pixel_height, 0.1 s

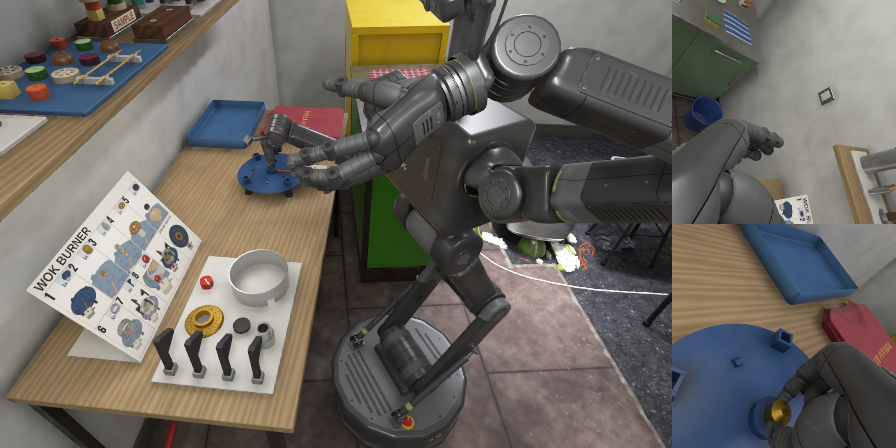R -245 820 1220, -1 100 1, -44 -1 90, 8, tips 15 31 124, 15 63 125, 6 45 63, -10 43 56, -22 41 51. L -23 217 405, -92 16 37, 29 -36 88, 96, tips 15 12 123, 21 -106 124, 4 -106 125, -13 -107 122, -28 -104 102. Base. Camera 901, -1 68 74, 100 1 0

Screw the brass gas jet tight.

R270163082499487499492t501508497i501491497m500500500r500500500l501499500 L316121684500500500500 B500500500
